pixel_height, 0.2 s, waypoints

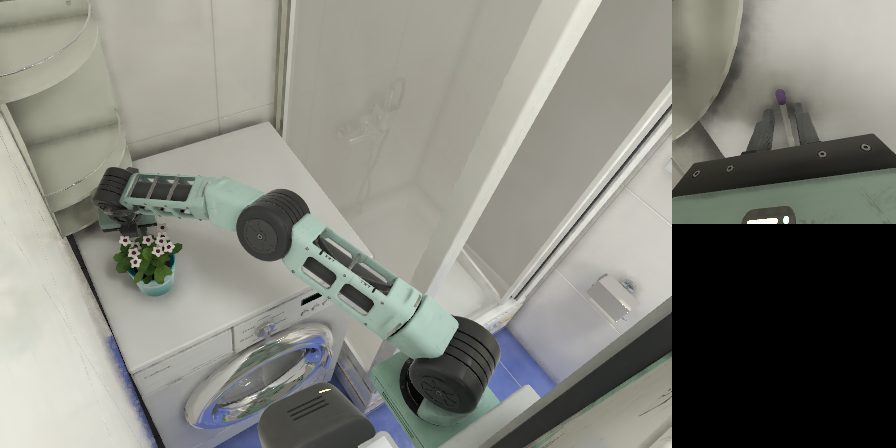R -342 984 720, -9 95 29, 96 1 28, 29. Camera 1000, 10 78 62, 99 -13 0

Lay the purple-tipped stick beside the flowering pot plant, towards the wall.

R133226035500500500500
